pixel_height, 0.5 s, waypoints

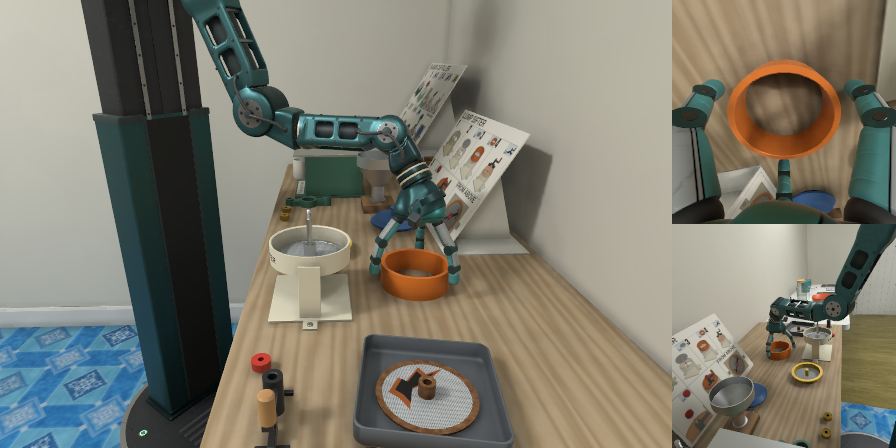R 150 367 739, 0 100 0, -70 0 71, 147, tips 0 -82 152, 71 41 152, -71 41 152. Base. Camera 412, 0 36 93, 100 0 0

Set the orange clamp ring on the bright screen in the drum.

R414262043500500500476t500512500i490494500m510495500 B500500500
